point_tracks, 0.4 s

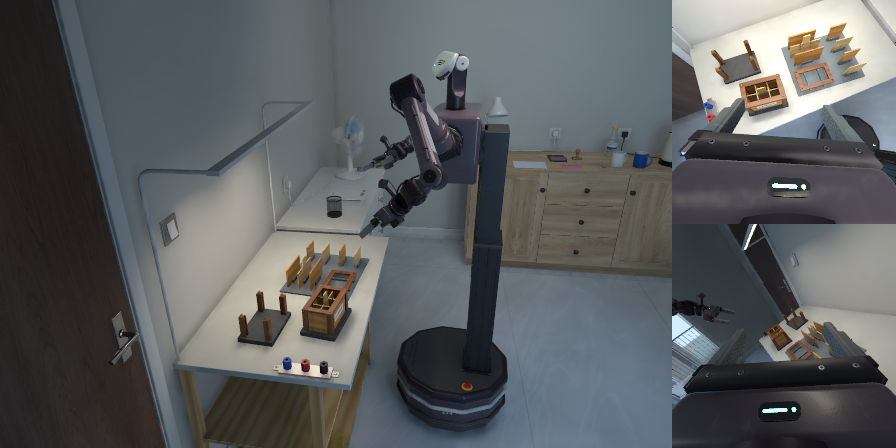R 167 -257 2155, -64 40 -66, -66 15 73, 110. L 124 17 1607, -54 53 65, 62 -27 73, 110. Base. Camera 1055, -4 -91 -41
0: (387.9, 156.4, 2.234)
1: (383.5, 161.4, 2.107)
2: (362.3, 168.4, 2.203)
10: (394.9, 207.9, 1.529)
11: (383.3, 222.7, 1.655)
12: (361.0, 233.7, 1.560)
base: (0.000, 0.000, 0.000)

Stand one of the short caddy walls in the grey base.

0: (386.6, 157.6, 2.233)
1: (379.2, 164.3, 2.121)
2: (364.4, 169.0, 2.186)
10: (395.1, 207.3, 1.529)
11: (383.5, 222.2, 1.655)
12: (361.2, 233.1, 1.559)
